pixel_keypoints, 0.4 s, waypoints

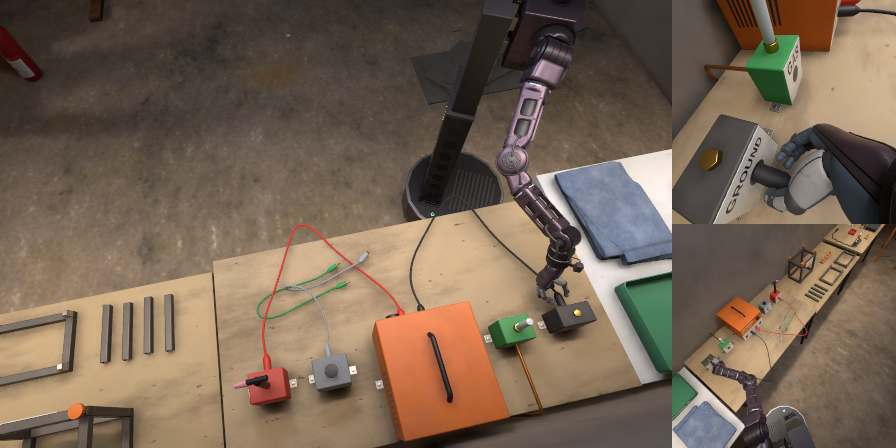R 671 221 1217, 60 74 32, -78 45 43, 32, tips 12 17 105, 20 62 105, 5 61 105, -8 34 55, -19 33 52. Base. Camera 2123, -3 -44 -90

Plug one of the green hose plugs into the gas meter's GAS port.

R695537485721566495709579488t500502500i500498500m500498500r500500500l500500499 B500500500
